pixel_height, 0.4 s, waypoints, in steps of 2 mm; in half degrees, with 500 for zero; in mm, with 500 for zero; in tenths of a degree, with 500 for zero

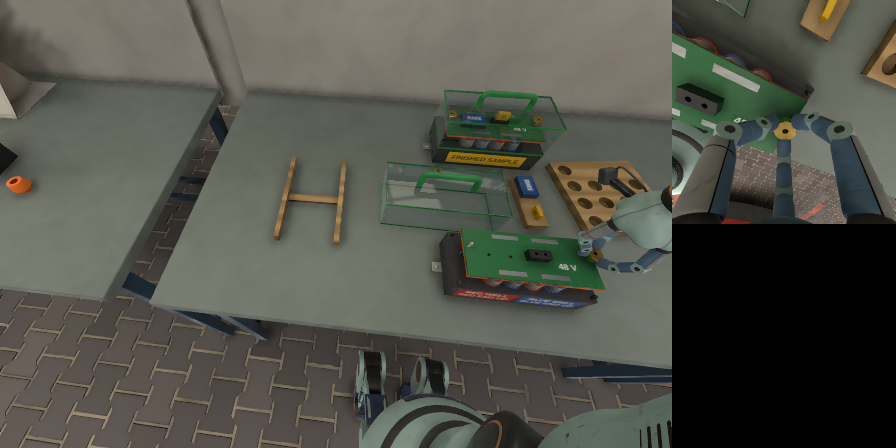R 477 451 207, 0 100 -1, 99 0 -15, 19, tips 0 -15 146, 15 10 146, -18 10 146. Base. Camera 1417, 0 86 51, 100 0 0

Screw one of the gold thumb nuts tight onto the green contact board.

R595250483501604500485t501513494i485493492m520488489
